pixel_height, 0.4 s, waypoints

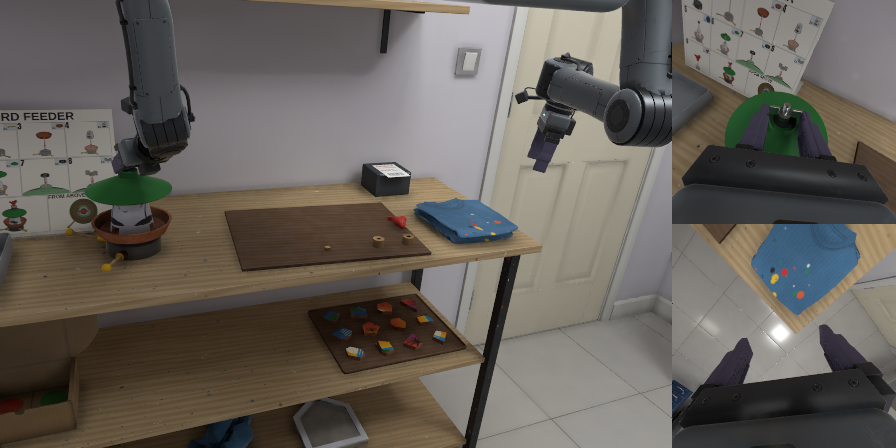R 514 344 1239, -15 99 5, 20 -2 98, 94. L -418 370 1086, -59 51 63, 73 0 68, 41. Base. Camera 576, 3 40 91, 100 -7 0

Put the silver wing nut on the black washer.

R536159232 L128163206500500500512
